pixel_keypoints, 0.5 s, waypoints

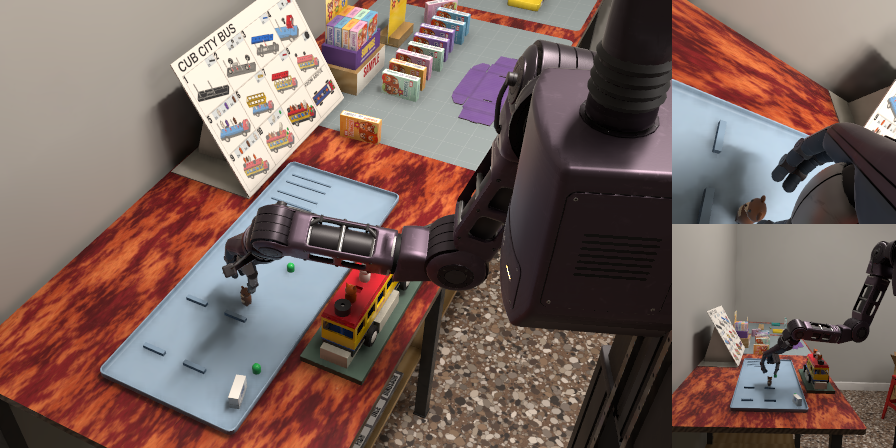R -153 92 1296, 0 75 66, -56 -55 62, 31, tips 12 17 105, 20 61 105, 6 61 105, -8 34 55, -18 33 50. Base. Camera 987, 0 -75 -66

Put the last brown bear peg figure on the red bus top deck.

R405527520417616519404592517t500500499i500500500m500500500r500500500l500500499
